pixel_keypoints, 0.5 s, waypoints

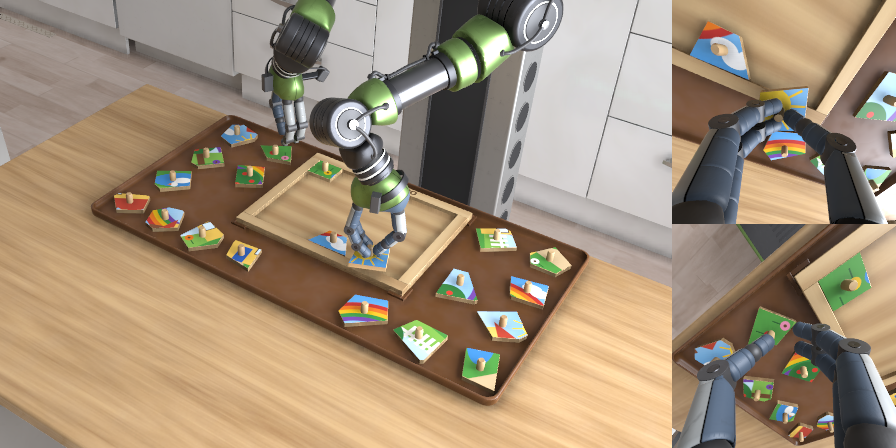R -96 -177 1685, -2 79 61, 47 55 -70, 20, tips 0 -19 145, 12 18 146, -12 18 147. L 61 36 1415, -6 76 64, 97 20 -15, 1, tips 0 8 146, 12 -11 147, -12 -9 147. Base. Camera 963, 4 -79 -61

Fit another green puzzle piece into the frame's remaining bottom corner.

R439286513438360512440374513t500500500i500500500m500500500 L564450521560538519553532521t500496499i500503499m500502499
